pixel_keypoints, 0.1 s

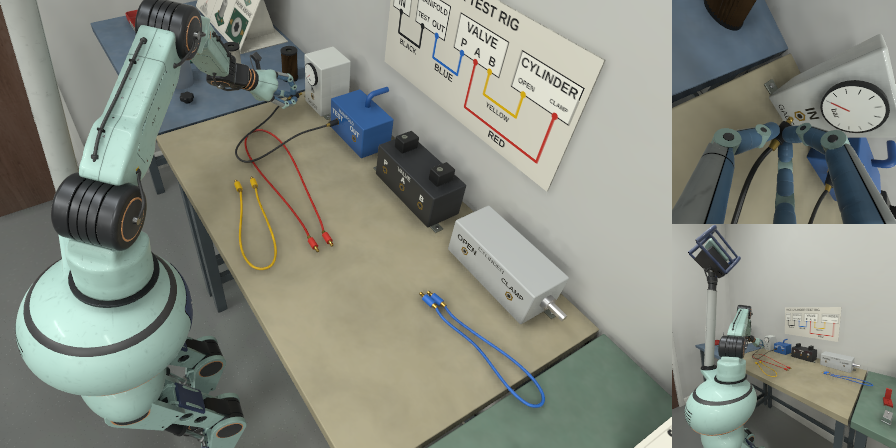R -131 -382 1535, 66 7 75, 73 17 -66, 8, tips 0 -15 146, 6 3 142, -12 9 146. Base. Camera 924, 2 -68 -73

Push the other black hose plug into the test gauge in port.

R429289501457310500461310504t500508496i499500500m509489494 B500500500
